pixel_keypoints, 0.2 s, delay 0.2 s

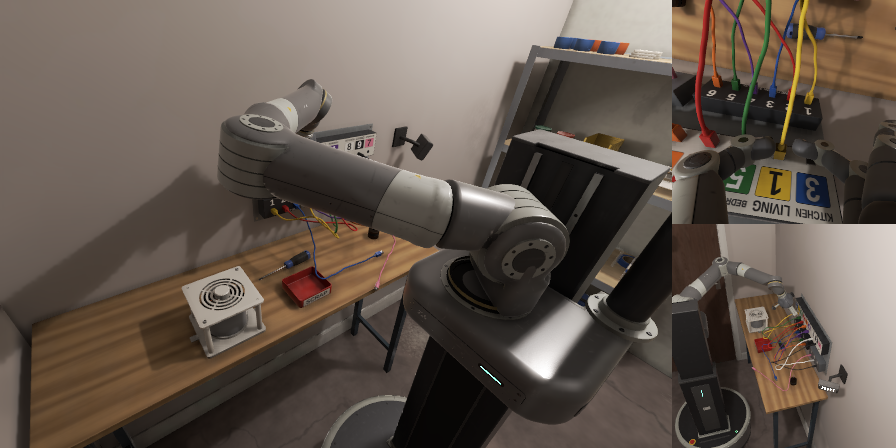R -148 -159 1019, -31 52 80, -74 40 -55, 19, tips 0 -22 158, 30 121 160, 0 20 160, -30 121 160. Base. Camera 1562, 7 -83 -55

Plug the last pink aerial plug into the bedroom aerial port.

R464374474462412479449420473t500499501i500504497m500500500r500504497 B500500500
